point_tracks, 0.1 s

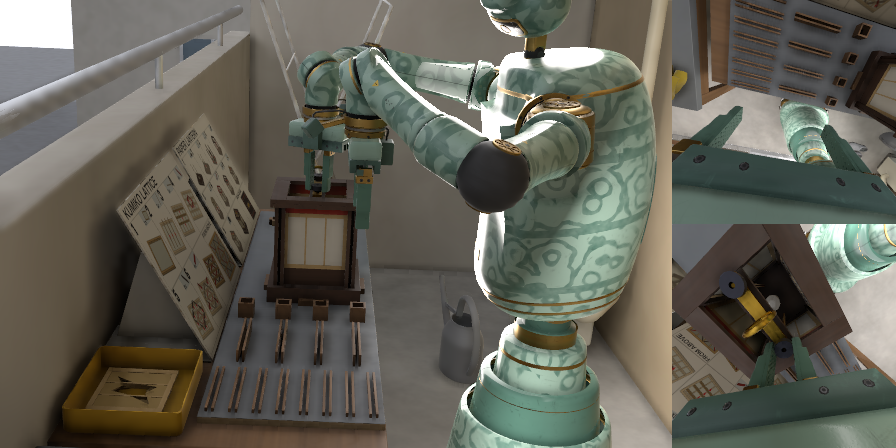R -35 -77 1574, -5 95 30, 92 16 -35, 23. L 40 -23 1292, -4 95 31, -1 -31 95, 110. Base. Camera 1415, 4 -95 -31
0: (319.3, 122.0, 1.538)
1: (306.7, 181.7, 1.582)
2: (327.2, 184.8, 1.566)
10: (363.9, 134.4, 1.255)
11: (358.6, 197.2, 1.354)
12: (361.6, 221.1, 1.230)
base: (0.000, 0.000, 0.000)

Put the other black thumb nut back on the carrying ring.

0: (319.3, 122.0, 1.538)
1: (303.1, 181.3, 1.585)
2: (330.9, 185.3, 1.565)
10: (364.0, 134.3, 1.255)
11: (358.6, 197.1, 1.354)
12: (361.6, 221.0, 1.231)
